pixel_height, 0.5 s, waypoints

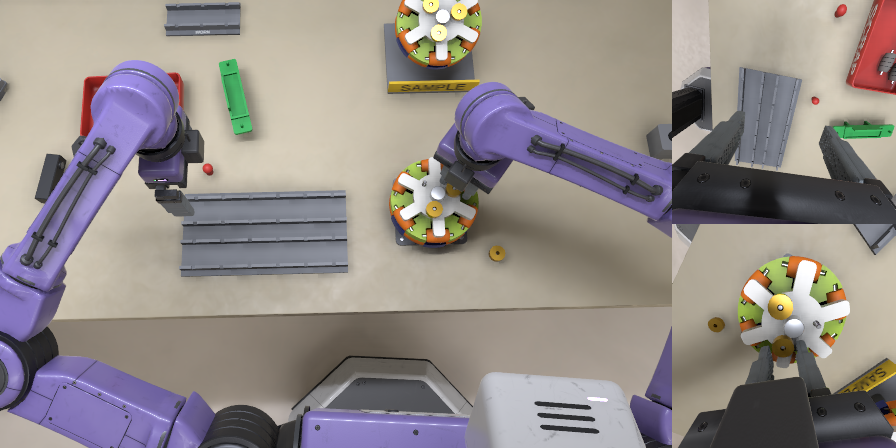R 193 865 326, 0 100 0, -80 0 59, 32. L -216 786 306, 0 100 0, -3 0 100, 94. Base. Camera 963, 0 96 29, 100 0 0

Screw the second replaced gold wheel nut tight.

R460183097501548500489 L183175177 B500500500
